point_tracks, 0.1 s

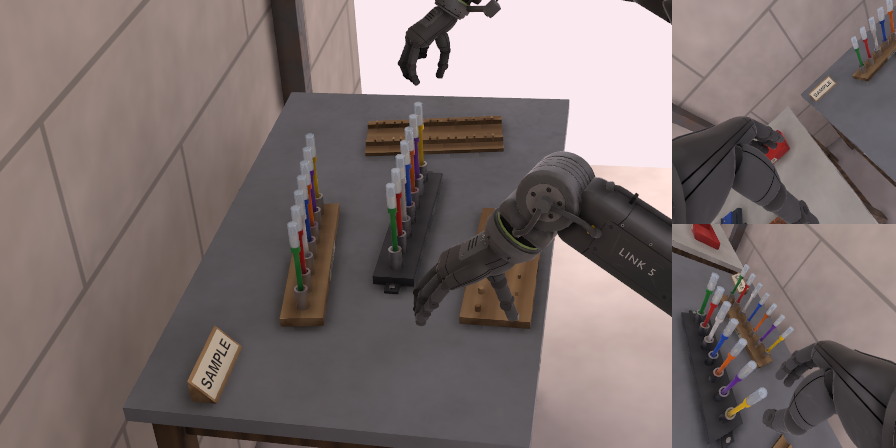R 160 -262 1970, 4 85 53, -94 22 -28, 35, tips 12 16 104, 20 63 105, 5 63 105, -8 34 55, -18 33 50. L 151 99 1283, 9 82 56, 97 5 -24, 81, tips 13 10 103, 18 -89 104, 3 -90 105, -11 -90 102, -24 -88 86. Base. Camera 1929, -9 -82 -56
0: (426.3, 9.3, 1.906)
1: (440.3, 71.1, 1.977)
2: (411.9, 76.8, 1.962)
3: (0.012, 0.016, 0.104)
4: (0.020, 0.063, 0.105)
5: (0.005, 0.063, 0.105)
6: (-0.008, 0.034, 0.055)
7: (-0.018, 0.033, 0.050)
10: (464.4, 222.9, 1.216)
11: (511.5, 312.2, 1.271)
12: (423.8, 306.1, 1.295)
13: (0.013, 0.010, 0.103)
14: (0.018, -0.089, 0.104)
15: (0.003, -0.090, 0.105)
16: (-0.011, -0.090, 0.102)
17: (-0.024, -0.088, 0.086)
base: (0.000, 0.000, 0.000)

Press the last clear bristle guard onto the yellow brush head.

0: (454.0, -4.8, 1.912)
1: (474.8, 55.7, 1.988)
2: (431.1, 64.5, 1.964)
3: (0.012, -0.002, 0.104)
4: (0.020, 0.080, 0.105)
5: (0.005, 0.081, 0.105)
7: (-0.017, 0.033, 0.050)
10: (465.0, 222.4, 1.216)
11: (511.9, 311.8, 1.271)
12: (424.2, 305.6, 1.295)
